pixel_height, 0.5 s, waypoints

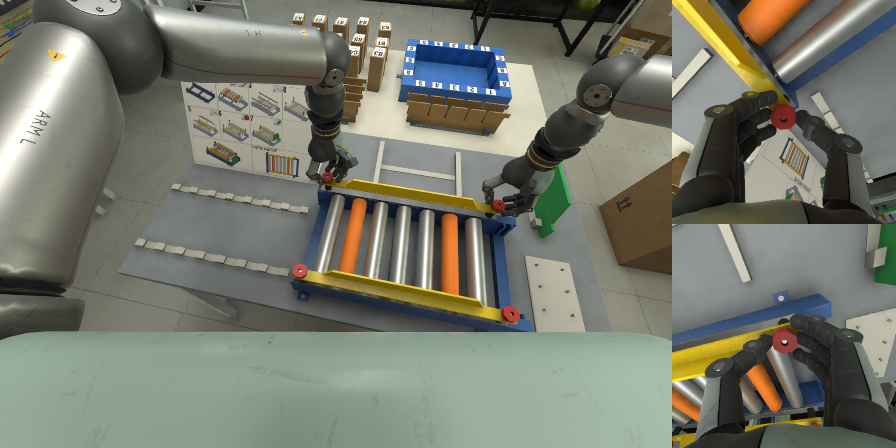R 408 545 373, 0 100 0, 92 0 -40, 26, tips 0 -22 144, 23 16 145, 0 21 146, -23 17 145. L -22 545 460, 0 100 -1, -80 -1 -61, 25, tips 0 21 144, 23 -16 145, 0 -22 147, -23 -15 145. Base. Head 0 60. Camera 678, 0 87 50, 100 0 0

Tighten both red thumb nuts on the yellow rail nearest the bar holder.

R500202133499632499485t500510497i500496499m500491498r500497499 L327175133500632500485t500491498i500501500m500511497r500501500 B500500500
